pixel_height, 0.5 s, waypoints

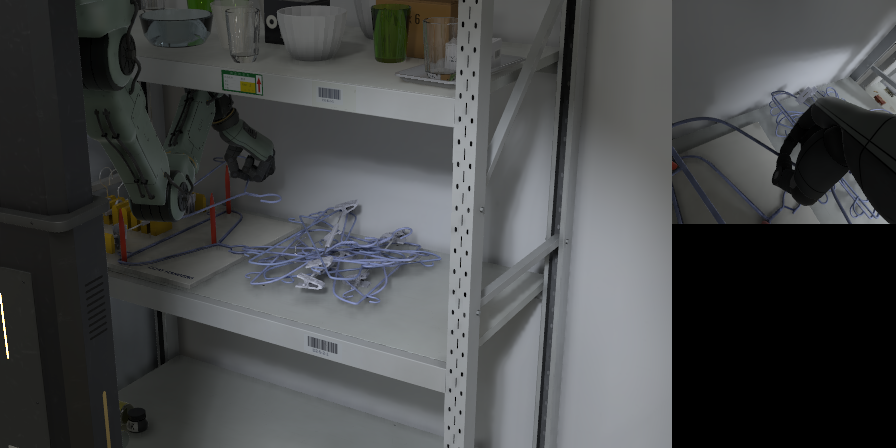R -204 750 2321, -17 96 22, 98 17 2, 0, tips 23 47 129, 25 63 131, 8 54 76, -14 52 67. Base. Camera 901, 0 35 94, 100 1 0

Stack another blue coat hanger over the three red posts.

R225175155489523494500t502512493i503489493m500500500r500500500 B500500500
